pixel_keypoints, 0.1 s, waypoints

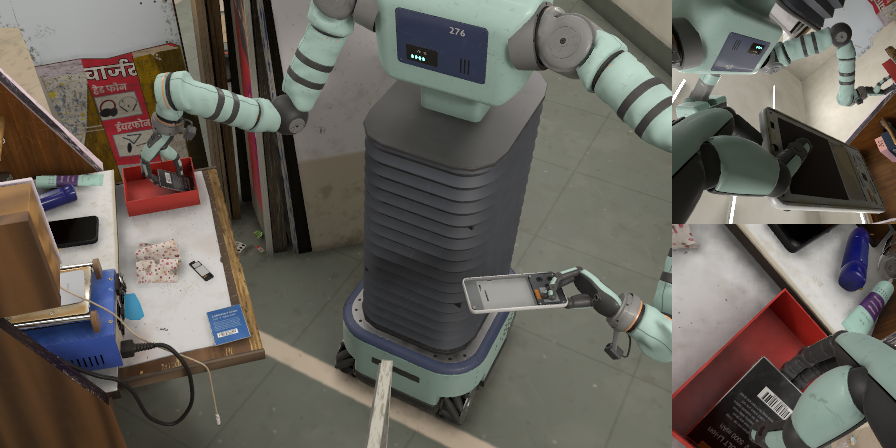R -357 -102 1598, 28 66 70, -93 37 2, 33, tips 13 17 105, 18 62 106, 4 62 106. L 342 110 1223, -98 7 -19, 15 89 -43, 0, tips 37 -50 93, 17 -33 101, 4 -25 95. Camera 1034, -1 -74 -67

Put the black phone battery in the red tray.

R307376508343433508316446506t500495500i500504500m500504500 L772589501708606500705589500t486474477i497524479m500500500
